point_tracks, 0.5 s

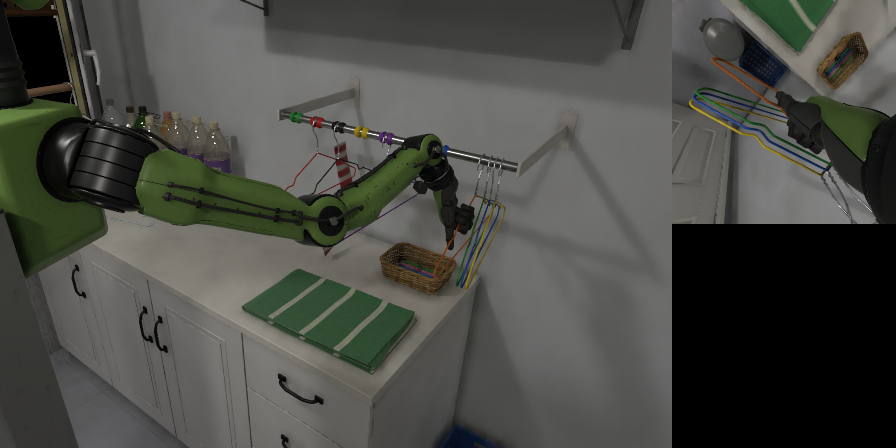R 318 11 1083, 85 51 -13, -15 48 86, 0, tips 61 98 80, 22 50 62, 5 49 63, -12 47 60. Base. Camera 1733, 2 -89 -46
0: (433.2, 200.4, 1.099)
1: (483.8, 226.0, 1.074)
2: (480.1, 230.4, 1.092)
3: (0.061, 0.098, 0.080)
4: (0.022, 0.050, 0.062)
5: (0.005, 0.049, 0.063)
6: (-0.012, 0.047, 0.060)
base: (0.000, 0.000, 0.000)

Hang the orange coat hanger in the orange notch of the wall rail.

0: (433.6, 200.7, 1.101)
1: (483.8, 227.0, 1.076)
2: (479.9, 231.3, 1.093)
4: (0.023, 0.050, 0.058)
5: (0.005, 0.049, 0.057)
6: (-0.012, 0.048, 0.056)
